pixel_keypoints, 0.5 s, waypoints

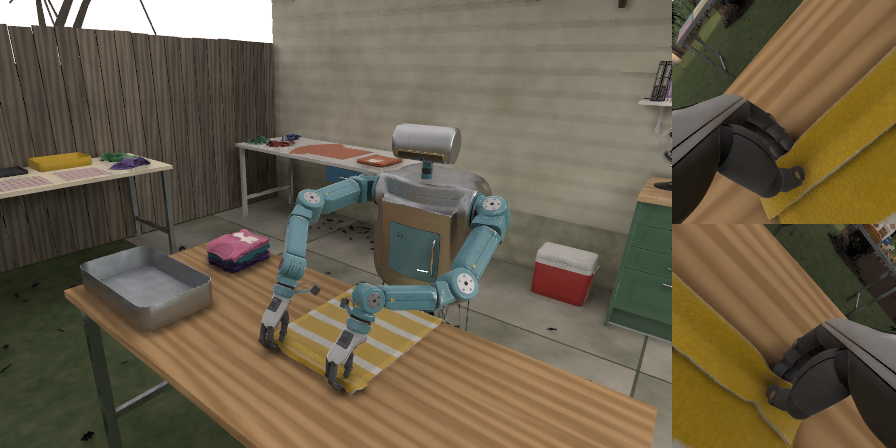R -169 342 1265, 5 90 43, -61 37 -70, 13, tips 16 36 121, 21 62 124, 4 66 124. L 15 398 1122, 7 91 41, 66 -35 66, 22, tips 16 -30 123, 21 -66 125, 4 -68 125. Base. Camera 1576, 2 -94 -34

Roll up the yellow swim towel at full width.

R438622503444670498440675505t500506499i500495499m500494500 L503670504509721498503730509t501489498i500507499m500505500 B500500500
